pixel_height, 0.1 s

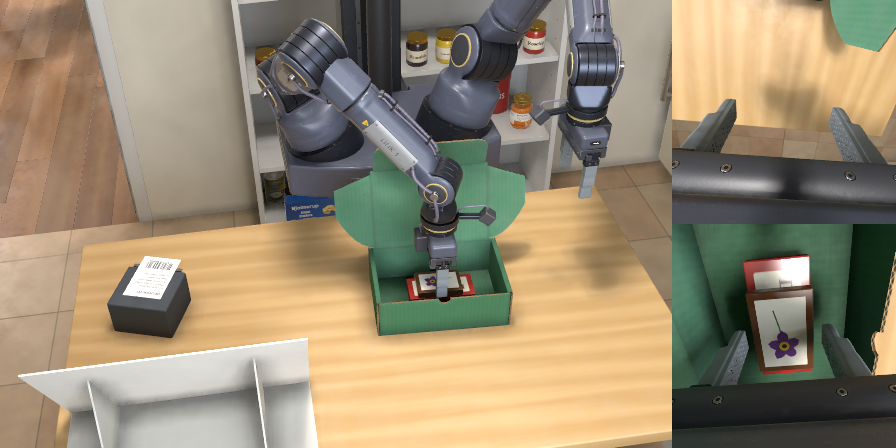R 136 1150 1267, 0 100 0, 7 0 -100, 70. L 381 959 1313, -2 100 1, -14 -1 99, 88. Base. Camera 1218, -3 62 78, 100 5 0

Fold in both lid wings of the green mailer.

R434256116500506499500 L568171258505463505497 B500500500
